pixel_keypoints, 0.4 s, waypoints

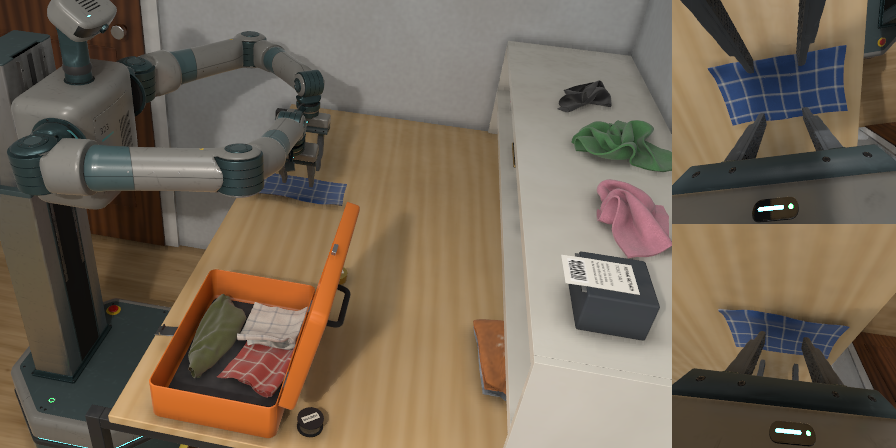R -110 -129 1922, 3 48 88, -98 -16 12, 68. L -93 -182 2003, -7 83 56, -98 -16 11, 68. Base. Camera 1068, 6 -82 -57

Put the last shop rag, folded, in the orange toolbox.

R457420517475456516446449516 L468379516453427516481434516 B500500500
